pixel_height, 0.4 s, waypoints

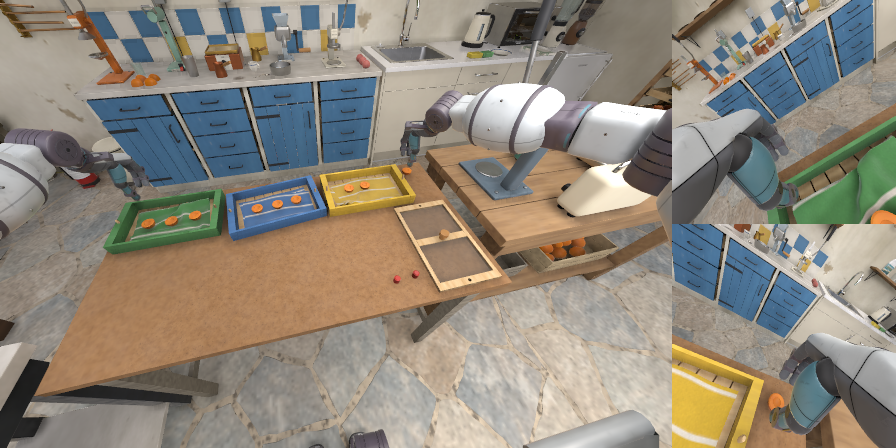R 284 507 772, 0 100 0, -6 0 100, 50, tips 21 23 153, 30 93 155, 6 93 154. L -671 506 582, 1 100 0, 23 -1 -97, 50, tips 21 -23 153, 30 -93 154, 6 -94 155. Base. Head -12 50. Camera 600, 0 77 64, 100 0 0

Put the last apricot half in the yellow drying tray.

R408164049501501500501t500500500i500500500m500500500 L137187094500500500499t500500500i500500500m500500500 B500500500
